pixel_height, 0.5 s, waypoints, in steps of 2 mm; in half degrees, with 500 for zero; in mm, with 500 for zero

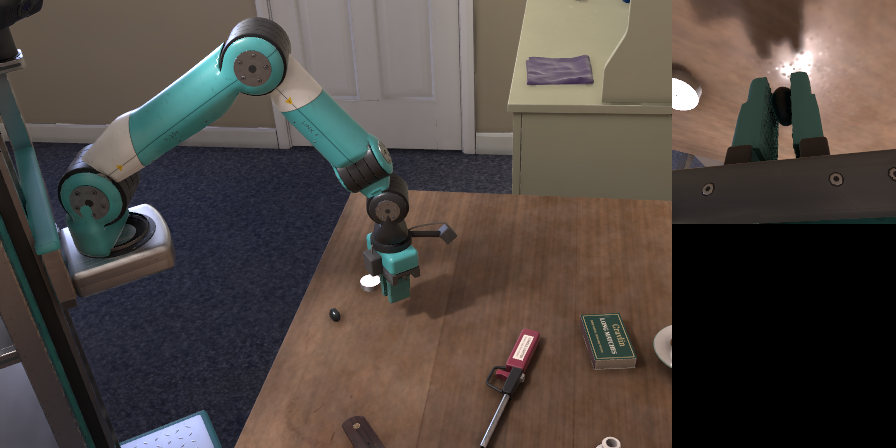R 12 856 1088, 0 100 0, 41 0 -91, 13. Camera 1659, -6 54 84, 99 11 0

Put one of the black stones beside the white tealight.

R386287403500497500487
